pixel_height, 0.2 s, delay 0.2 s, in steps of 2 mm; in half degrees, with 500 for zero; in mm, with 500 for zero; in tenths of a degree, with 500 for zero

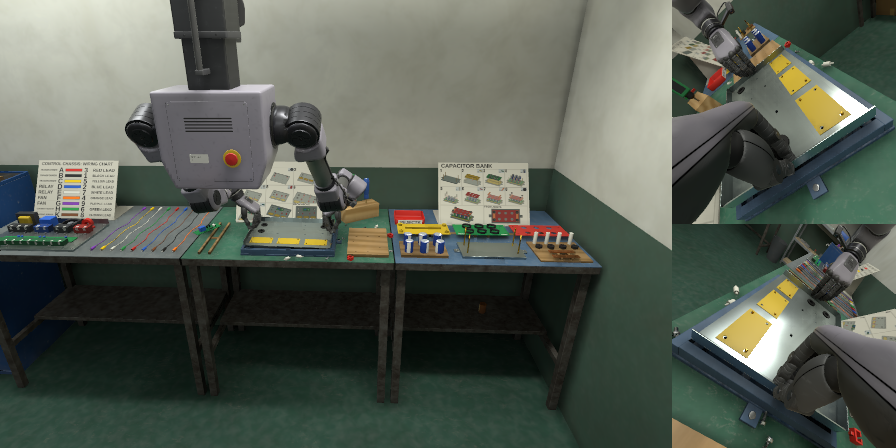R -25 763 1674, 1 100 0, -100 1 6, 0, tips 15 41 123, 21 51 125, 5 52 125, -11 52 121, -28 48 110. L -380 753 1697, -6 100 0, -100 -6 7, 0, tips 14 -41 124, 21 -51 126, 5 -52 126, -11 -52 122, -28 -49 110. Base. Camera 1599, 0 40 92, 100 1 0

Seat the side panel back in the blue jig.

R332230415500500500501t508539475i498477487m500487493r500494498l500500500 L250227421500499500500t509460475i498526486m500512493r501508496l500499500
